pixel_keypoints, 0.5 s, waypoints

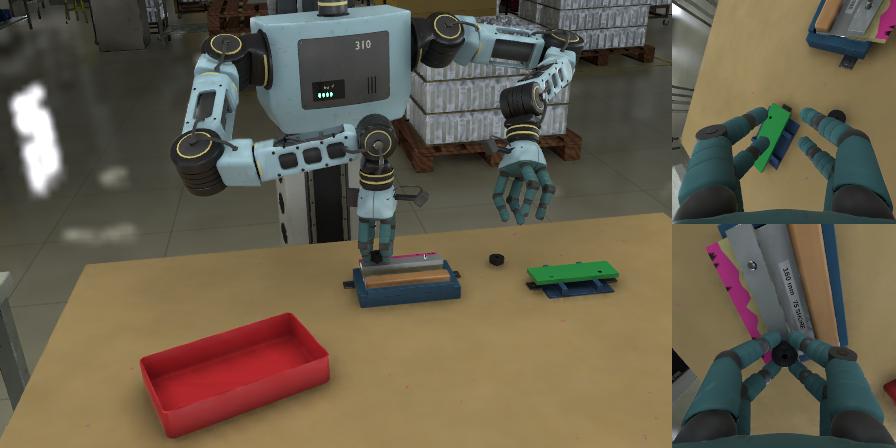R 76 52 1240, 4 90 43, -21 43 -88, 6, tips 19 -11 131, 19 12 131, -19 13 131, -19 -11 132. L 342 -20 1243, -6 97 -24, -47 18 86, 33, tips 19 24 131, 19 -24 131, -19 -24 131, -19 24 131. Base. Camera 1412, -5 -91 -42

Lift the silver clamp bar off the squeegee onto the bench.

R540450500539537497542544502t500507498i500491497m500491497r500509497 L684391500675487498693479502i500500500m500499500r500500500
